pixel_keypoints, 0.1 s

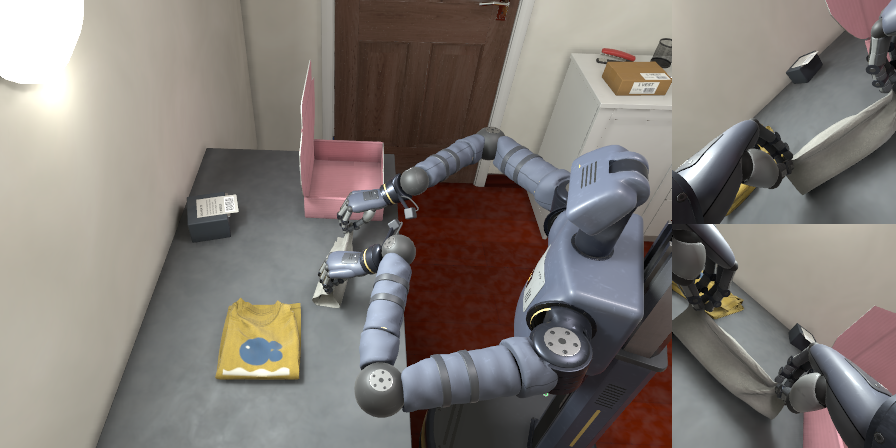R 36 13 1414, -36 68 64, -93 -20 -30, 0, tips 16 44 122, 22 56 125, 4 54 124, -12 51 122, -28 53 109. L -3 141 1277, -23 65 72, 94 34 -1, 0, tips 17 -43 123, 22 -57 125, 5 -54 124, -13 -51 122, -27 -54 110. Base. Camera 1879, 1 -71 -70

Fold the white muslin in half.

R533461501521509502512506500t501512495i499492497m500498499r500500500l500500500 L515541500506588500498584500t501488495i499509497m500502499r500500500l500499500 B500500500
